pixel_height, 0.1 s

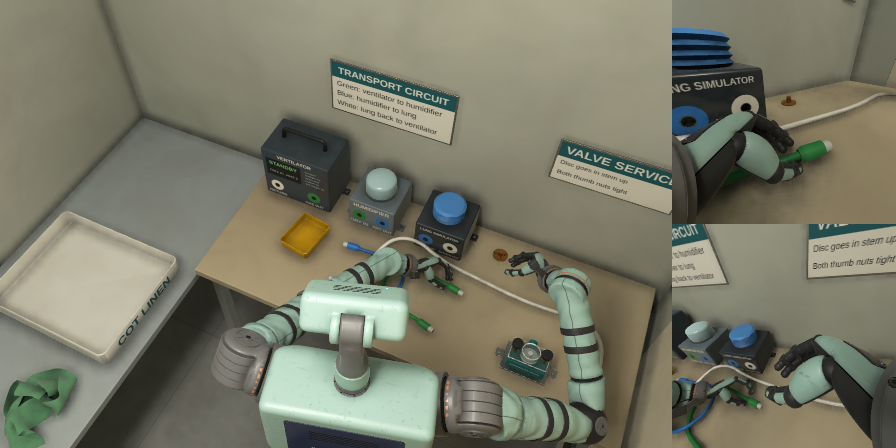R 398 1318 854, -70 66 29, 51 17 84, 23, tips 13 22 104, 20 57 106, 5 57 105. L 270 1555 961, 59 70 -40, -62 8 -78, 22, tips 13 -22 105, 20 -57 105, 6 -57 104. Base. Camera 1569, -2 80 60, 100 3 0

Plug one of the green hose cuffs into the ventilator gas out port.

R511266251500500500500t500500500i500500500m500500500 L444282011499500501491t500495500i500505500m500503501 B500500500
